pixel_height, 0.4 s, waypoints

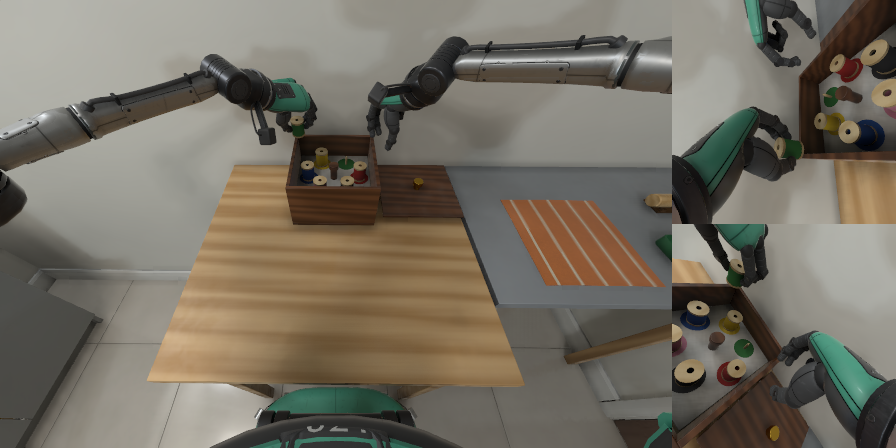R 108 338 527, 2 100 9, -42 -7 90, 40, tips 15 19 125, 24 74 126, 6 74 125, -10 40 66, -21 39 60. L -94 329 565, -9 85 51, -89 17 -43, 24, tips 15 -27 124, 24 -67 125, 6 -67 125, -10 -42 56, -22 -42 51. Base. Head 0 45. Camera 500, 0 78 62, 100 0 0

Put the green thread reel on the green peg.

R418140162491540503499t500500500m500499500r500500500l499500500 L342133158497504506486t501484496i499508498m500506498r500500500l501501500 B500500500
